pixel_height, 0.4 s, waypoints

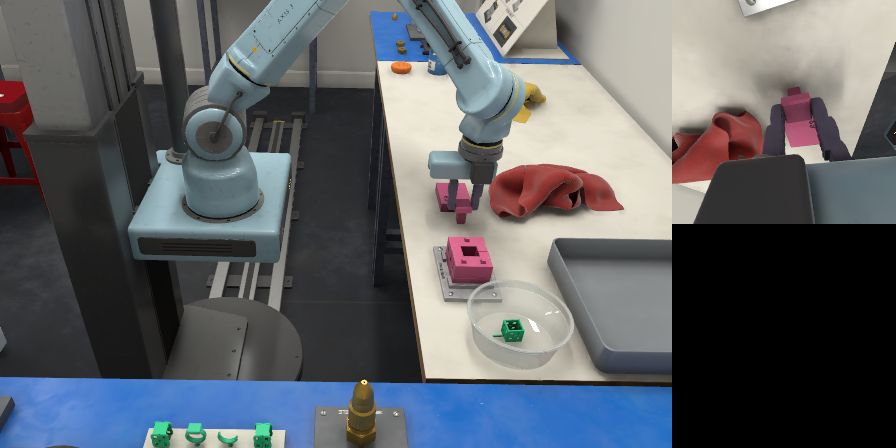R 238 540 836, 0 100 -1, -100 0 1, 27. Camera 583, 1 58 82, 100 -2 0

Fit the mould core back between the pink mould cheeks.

R471200046500500500496
